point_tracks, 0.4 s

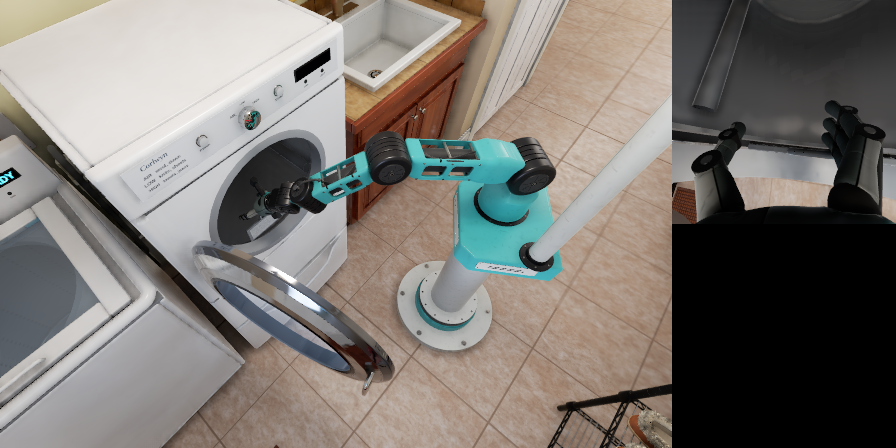R -273 -53 1137, -64 8 76, 56 -63 54, 82, tips 0 -49 122, 19 48 123, 0 48 123, -19 48 123. Camera 1785, -4 -54 -84
0: (270.2, 202.1, 1.045)
1: (241.2, 216.4, 1.109)
2: (262.5, 197.8, 1.164)
3: (0.000, -0.049, 0.122)
4: (0.019, 0.048, 0.123)
5: (0.000, 0.048, 0.123)
6: (-0.019, 0.048, 0.123)

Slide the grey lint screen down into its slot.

0: (273.3, 211.6, 1.089)
1: (245.0, 224.9, 1.152)
2: (265.5, 206.6, 1.208)
